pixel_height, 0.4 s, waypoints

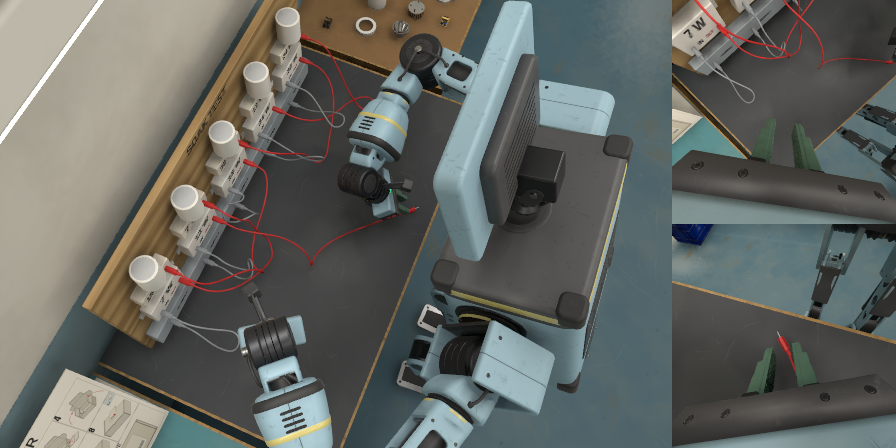R 184 1386 595, 58 81 7, 12 0 -99, 24. L -106 1147 233, -8 95 30, 98 1 21, 24. Base. Camera 1446, 1 93 36, 100 -1 0

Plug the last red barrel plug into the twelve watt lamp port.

R407209014499469501500 L272328299500500500500 B500500500
